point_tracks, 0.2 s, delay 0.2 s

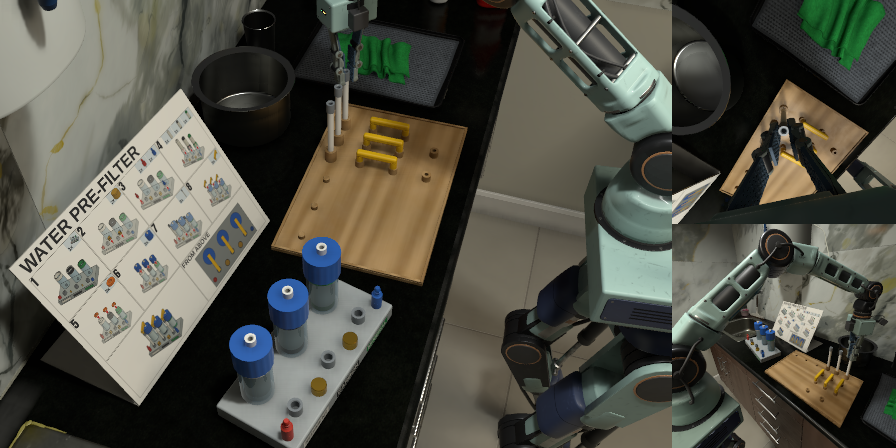R 20 -295 1492, 0 65 76, 87 -38 32, 15. Base. Camera 1082, 0 -66 -75
0: (345.7, 18.5, 1.401)
1: (337.4, 74.0, 1.487)
2: (352.9, 68.3, 1.498)
base: (0.000, 0.000, 0.000)

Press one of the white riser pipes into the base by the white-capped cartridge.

0: (345.5, 16.8, 1.398)
1: (340.5, 71.3, 1.486)
2: (349.4, 68.0, 1.493)
